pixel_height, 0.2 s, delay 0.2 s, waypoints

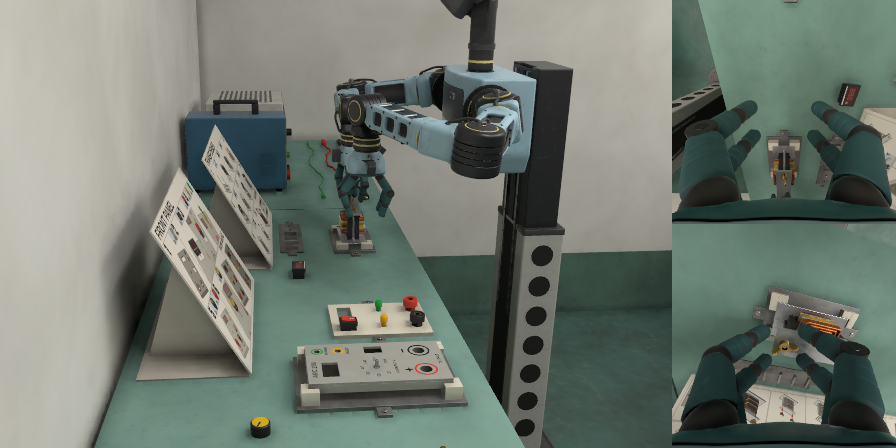R 44 521 1833, -1 100 0, 34 0 -94, 28, tips 19 -22 131, 19 22 131, -19 22 131, -19 -22 131. L 68 474 1556, 0 100 0, -100 0 -9, 55, tips 19 36 131, 19 -35 131, -19 -35 131, -19 36 131. Base. Camera 635, 0 31 95, 100 -1 0

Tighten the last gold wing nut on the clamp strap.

R349193115501402500501t500500499i500500500m500500500r500499500 L364208161500500501501t500500500i500500500m500500500r500501500 B500500500
